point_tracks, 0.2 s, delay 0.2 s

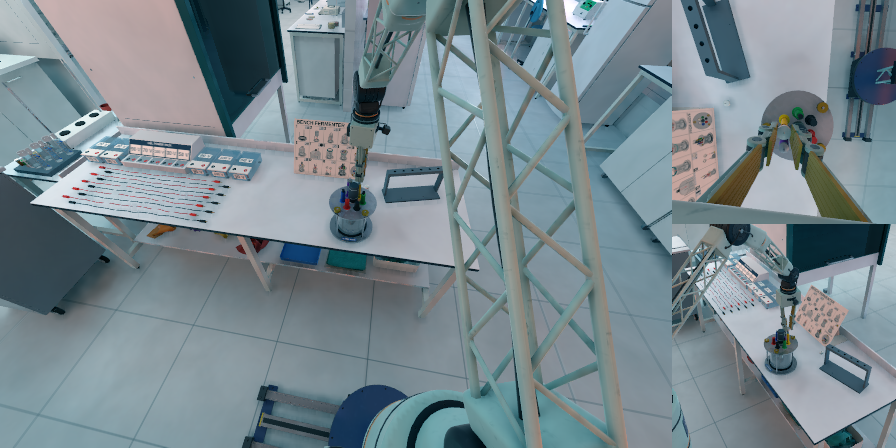R 100 -204 999, 0 62 78, -28 75 -60, 25. Base. Camera 945, 0 -63 -78
0: (361.9, 147.7, 0.905)
1: (360.6, 169.7, 1.013)
2: (358.2, 176.6, 0.986)
base: (0.000, 0.000, 0.000)

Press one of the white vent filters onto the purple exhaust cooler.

0: (361.9, 150.5, 0.914)
1: (360.2, 173.1, 1.017)
2: (358.6, 177.7, 0.999)
